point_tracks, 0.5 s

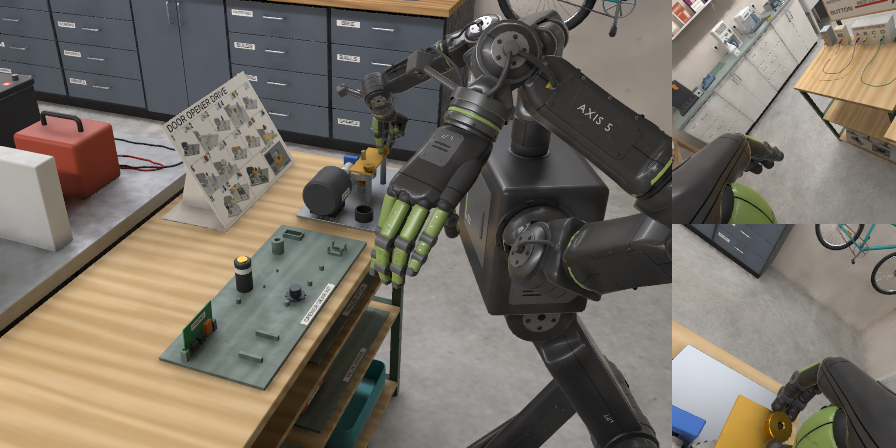R 128 -208 1946, -2 86 51, 46 -44 77, 23, tips 13 28 124, 24 66 125, 5 66 124, -10 43 56, -22 42 51. L 90 26 799, 1 86 50, 74 -35 58, 96, tips 15 12 123, 21 -106 124, 4 -106 125, -13 -107 122, -28 -104 102. Base. Camera 939, -1 -86 -51
0: (385.2, 103.2, 1.885)
1: (379.2, 148.3, 1.929)
2: (385.9, 142.6, 1.962)
3: (0.013, 0.028, 0.124)
4: (0.024, 0.066, 0.125)
5: (0.005, 0.066, 0.124)
6: (-0.010, 0.043, 0.056)
7: (-0.022, 0.042, 0.051)
10: (422.3, 146.7, 0.739)
11: (450.7, 227.9, 0.833)
12: (379.9, 266.5, 0.766)
13: (0.015, 0.012, 0.123)
14: (0.021, -0.106, 0.124)
15: (0.004, -0.106, 0.125)
16: (-0.013, -0.107, 0.122)
17: (-0.028, -0.104, 0.102)
base: (0.000, 0.000, 0.000)

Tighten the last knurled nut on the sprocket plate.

0: (385.0, 102.7, 1.888)
1: (385.8, 148.7, 1.927)
2: (379.7, 141.6, 1.968)
3: (0.014, 0.026, 0.124)
4: (0.024, 0.069, 0.125)
5: (0.005, 0.068, 0.124)
6: (-0.011, 0.042, 0.056)
7: (-0.021, 0.042, 0.051)
10: (421.9, 146.3, 0.739)
11: (450.4, 227.6, 0.833)
12: (379.7, 266.0, 0.766)
